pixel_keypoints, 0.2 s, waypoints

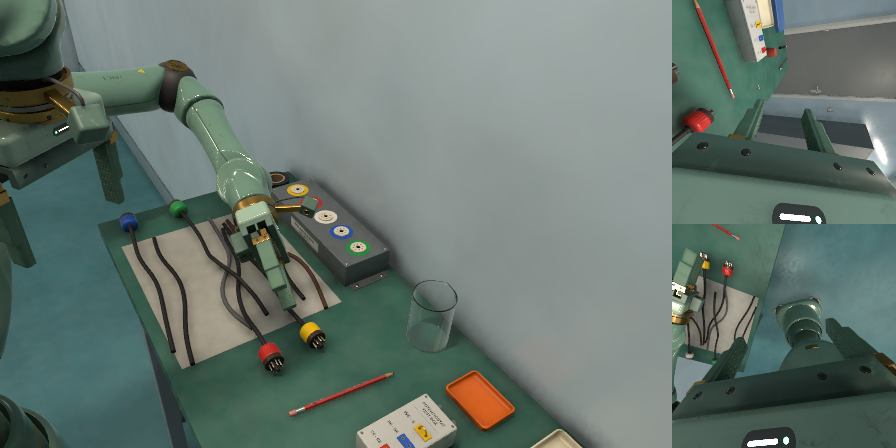R -269 -4 549, -3 81 58, -40 52 -75, 110. L -74 94 749, 35 76 -55, -15 -53 -83, 52. Camera 1525, 3 -81 -58

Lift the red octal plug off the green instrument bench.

R202329500 L422510479423613490447632493
